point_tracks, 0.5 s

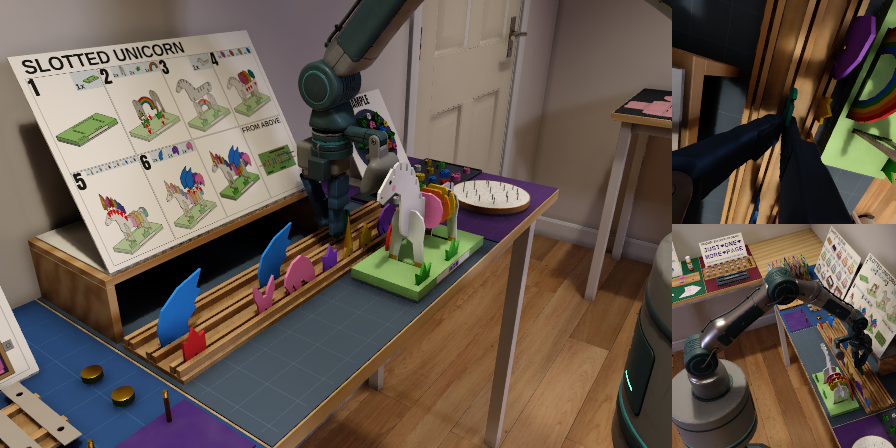R -4 2 990, 2 89 45, 80 25 -54, 3. Base. Camera 471, 0 -91 -41
0: (331.1, 159.5, 0.936)
1: (327.6, 222.6, 0.996)
2: (338.2, 225.9, 0.984)
base: (0.000, 0.000, 0.000)

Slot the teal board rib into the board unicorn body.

0: (360.7, 112.4, 0.920)
1: (360.0, 179.5, 0.980)
2: (365.0, 183.3, 0.964)
